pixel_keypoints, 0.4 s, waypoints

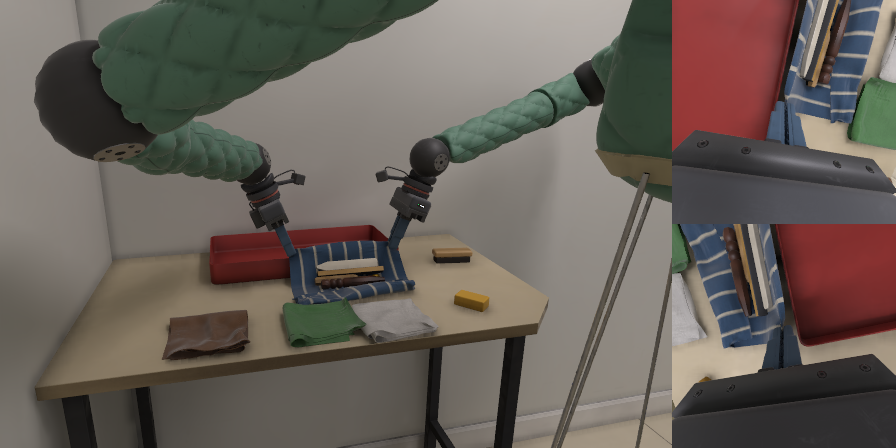R 132 43 1086, -36 91 18, -23 -28 93, 3. L -103 56 1040, 37 87 33, 24 25 -94, 2. Base. Camera 417, 0 -96 -28

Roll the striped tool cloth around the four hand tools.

R575454502557527505554524499 L431465503454538506452535500 B500500500
